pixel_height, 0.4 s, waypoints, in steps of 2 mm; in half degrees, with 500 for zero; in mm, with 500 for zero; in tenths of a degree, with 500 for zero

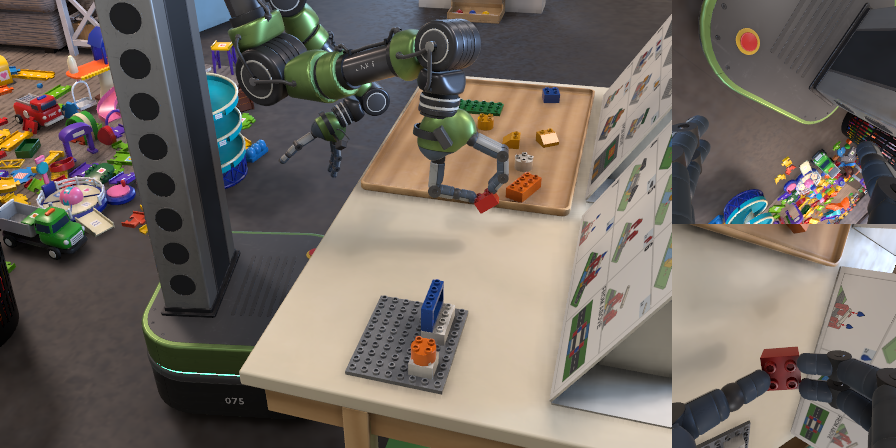R 188 645 1020, 50 81 -31, 84 -54 -3, 21, tips 0 -19 129, 12 19 131, -12 19 131. L -130 991 1762, -50 86 -3, -80 -48 -37, 126, tips 0 75 145, 12 -74 147, -12 -74 147. Base. Camera 1478, -3 56 83, 100 6 0

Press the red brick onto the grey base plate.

R444245408483435553485t500510495i500492497m500492497 L308163244 B500500500
